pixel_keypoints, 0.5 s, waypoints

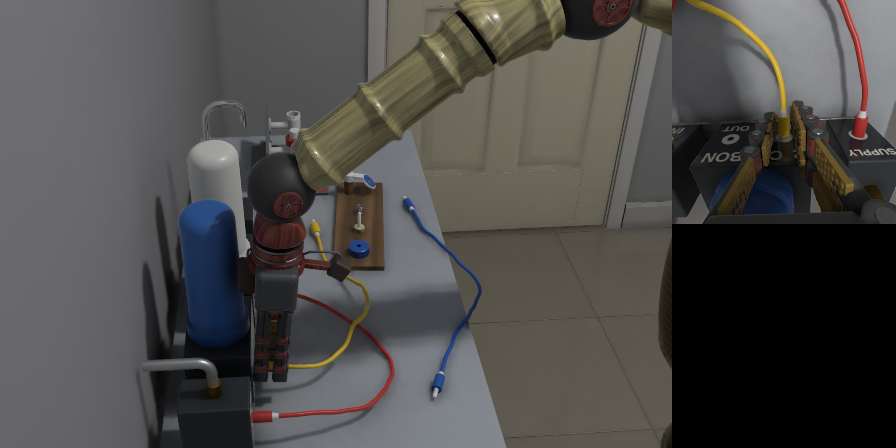R -89 185 1168, -9 82 56, 7 56 -82, 21. Camera 1717, -1 -83 -56

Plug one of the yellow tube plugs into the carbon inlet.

R444599501439694494439710508
